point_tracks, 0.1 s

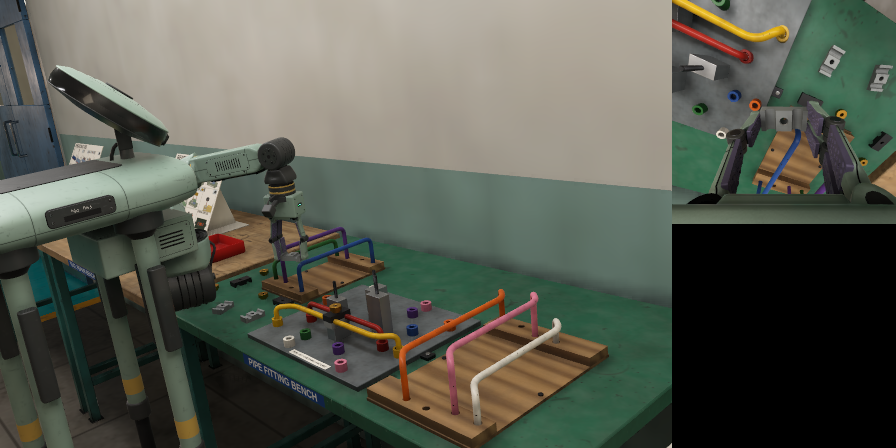R -108 68 1684, 13 95 27, -89 -1 46, 55. Base. Camera 652, -13 -95 -27
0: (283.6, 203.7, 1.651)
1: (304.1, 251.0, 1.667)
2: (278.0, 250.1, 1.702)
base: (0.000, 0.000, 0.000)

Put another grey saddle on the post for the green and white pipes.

0: (296.4, 202.2, 1.609)
1: (314.9, 251.4, 1.622)
2: (293.5, 249.4, 1.661)
